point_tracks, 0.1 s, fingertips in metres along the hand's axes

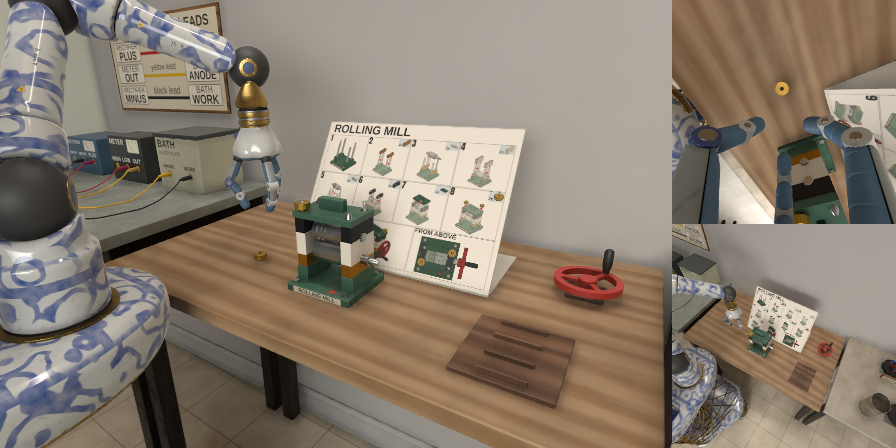R -147 -46 874, 4 94 34, 100 -5 2, 50, tips 0 -33 146, 28 17 147, -28 17 146. Base. Camera 383, -4 -94 -33
0: (255.4, 140.0, 0.834)
1: (244.0, 201.1, 0.873)
2: (279.0, 199.4, 0.874)
3 thumb: (0.000, -0.033, 0.146)
4 index: (0.028, 0.017, 0.147)
5 middle: (-0.028, 0.017, 0.146)
base: (0.000, 0.000, 0.000)

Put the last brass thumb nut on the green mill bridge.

0: (252.9, 146.6, 0.847)
1: (241.7, 208.2, 0.875)
2: (275.8, 203.3, 0.898)
4 index: (0.029, 0.017, 0.147)
5 middle: (-0.028, 0.016, 0.146)
